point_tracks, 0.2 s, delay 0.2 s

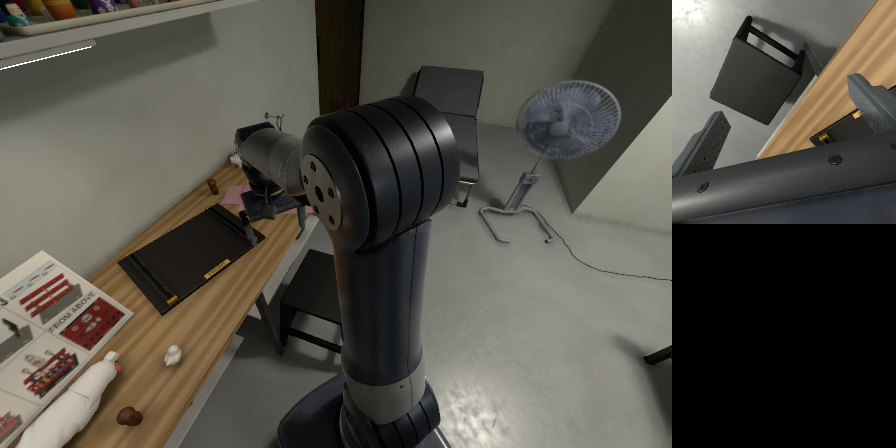R -137 18 642, 0 71 71, -88 33 -33, 110. Base. Head -28 45. Camera 841, 0 -71 -71
0: (268.3, 190.3, 0.558)
1: (302.5, 221.4, 0.664)
2: (250.0, 240.2, 0.621)
base: (0.000, 0.000, 0.000)
head: (-0.487, 0.786)

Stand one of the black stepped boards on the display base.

0: (268.6, 190.1, 0.558)
1: (302.8, 221.3, 0.664)
2: (250.3, 240.0, 0.621)
base: (0.036, 0.041, 0.069)
